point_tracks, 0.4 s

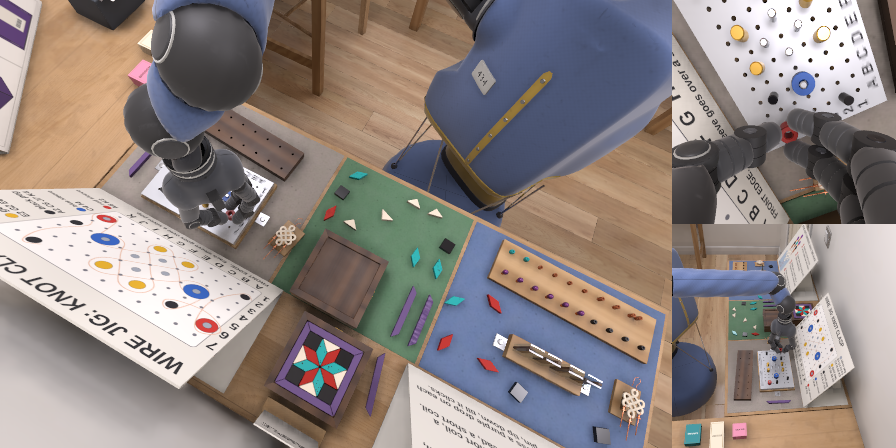R -194 -19 601, -6 34 94, 84 -49 23, 2, tips 0 -13 176, 15 12 178, -15 11 178. Base. Camera 634, 6 -34 -94
0: (206.1, 181.8, 0.489)
1: (220.3, 215.2, 0.599)
2: (231.8, 209.3, 0.604)
3: (0.000, -0.013, 0.176)
4: (0.015, 0.012, 0.178)
5: (-0.015, 0.011, 0.178)
base: (0.000, 0.000, 0.000)

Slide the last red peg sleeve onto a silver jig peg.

0: (208.6, 185.8, 0.502)
1: (222.8, 218.1, 0.612)
2: (232.9, 212.8, 0.616)
3: (0.000, -0.006, 0.173)
4: (0.015, 0.005, 0.175)
5: (-0.015, 0.006, 0.176)
